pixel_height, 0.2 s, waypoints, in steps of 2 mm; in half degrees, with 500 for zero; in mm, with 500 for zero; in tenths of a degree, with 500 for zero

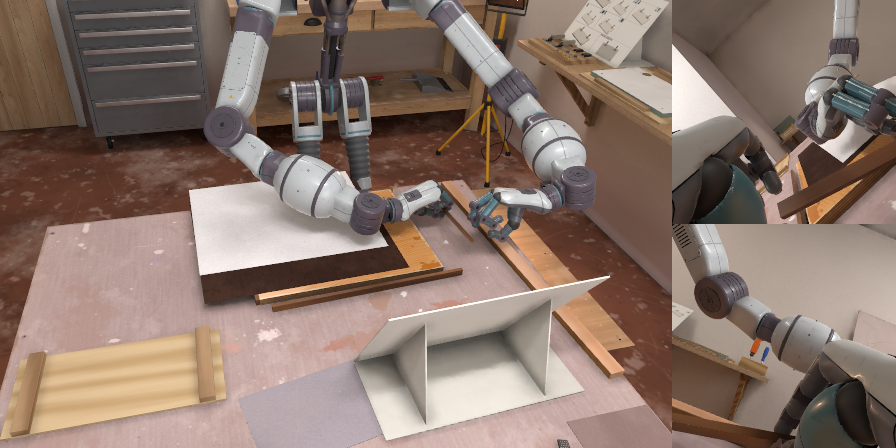R 310 861 1304, 66 66 36, 67 -73 11, 0, tips 21 44 153, 24 69 155, 9 55 80. L 373 823 1145, -57 79 -23, 80 59 6, 19, tips 24 -30 133, 25 -86 136, 9 -54 92. Base. Camera 1678, 1 57 82, 100 -2 0

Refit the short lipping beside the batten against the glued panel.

R443207411500500501500t501511497i502488496m500500500 L489235429509496488501t500501501i500500500m500500499 B500500500
